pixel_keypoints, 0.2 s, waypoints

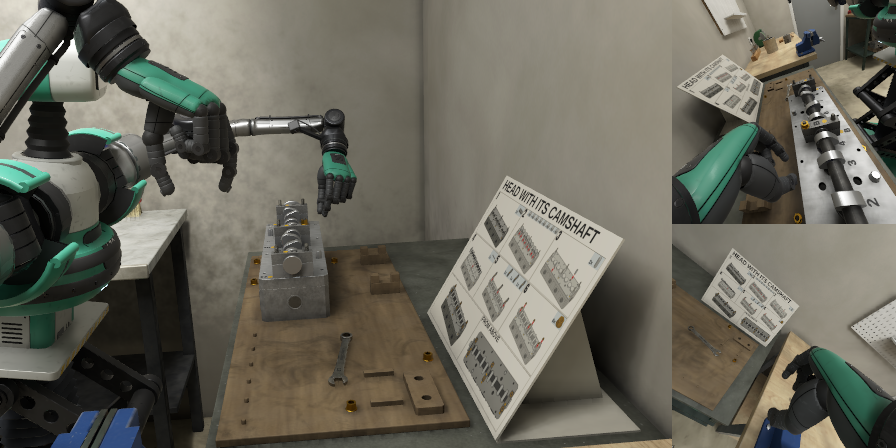R -154 -47 693, 5 97 25, 100 -6 5, 30, tips 15 16 125, 15 78 126, 6 44 74, -10 40 66, -22 39 59. L -29 -33 1434, -22 97 11, -31 -18 93, 10, tips 16 -29 125, 16 -65 125, 6 -43 73, -10 -40 63, -21 -39 58. Base. Camera 1341, -5 -97 -26

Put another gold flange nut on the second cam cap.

R349267500335436500385432500t500500500m500500500r500500500l500500500 L511446559493516545502519545t500500500i500500500m500500501r500500503l500500501 B500500500
